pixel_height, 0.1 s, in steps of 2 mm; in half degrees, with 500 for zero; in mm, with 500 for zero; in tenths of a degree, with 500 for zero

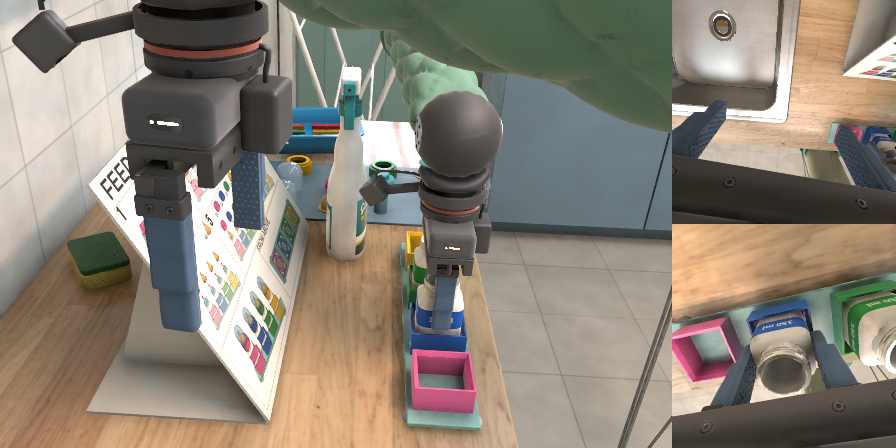R 131 457 657, 0 100 0, 6 0 100, 53. L -68 223 369, 0 100 0, 20 0 98, 110. Base. Camera 1430, 1 48 88, 100 -2 0

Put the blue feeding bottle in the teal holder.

R438302487500500500515 L218253604 B500500500
